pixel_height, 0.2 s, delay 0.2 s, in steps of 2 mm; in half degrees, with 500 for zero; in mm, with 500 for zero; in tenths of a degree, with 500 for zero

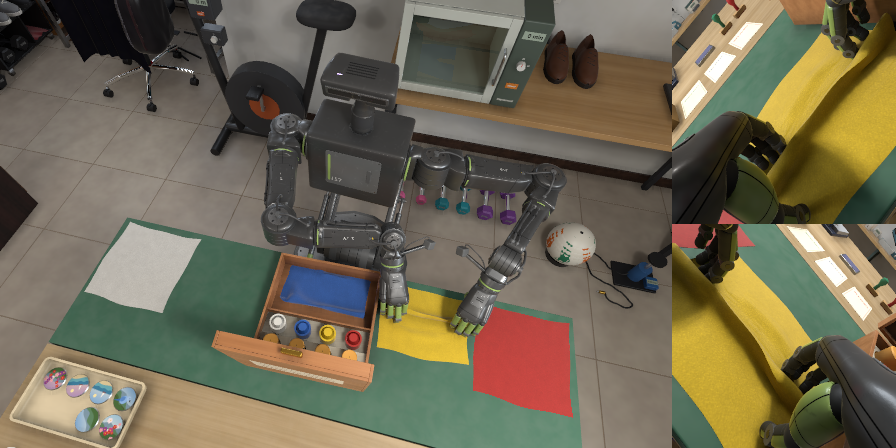R 186 1088 429, 0 100 -2, 13 -2 -99, 52, tips 15 15 125, 21 75 125, 4 88 125, -12 76 121, -28 75 109. L 363 1089 386, -1 100 -1, 58 1 82, 52, tips 15 -9 124, 21 -75 125, 4 -76 125, -13 -76 122, -28 -75 109. Base. Camera 1864, 1 84 54, 100 -1 0

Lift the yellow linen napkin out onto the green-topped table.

R395304388500500500490t499507500i500492500m500500500r500492500l500492500 L458319387500500500492t500500500i500508500m500508500r500508500l500508500 B500500500
